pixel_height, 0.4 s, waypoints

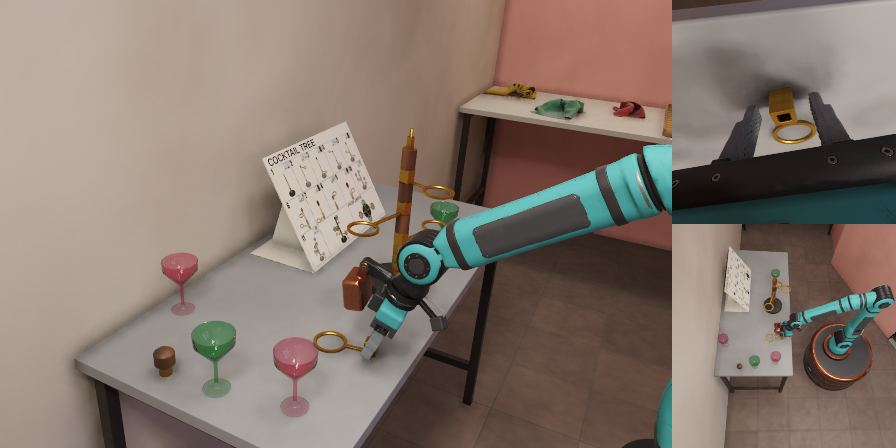R 99 683 939, -35 93 13, -35 0 -94, 53. Camera 707, 2 42 91, 100 -4 0

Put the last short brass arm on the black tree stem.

R371342024500500500490
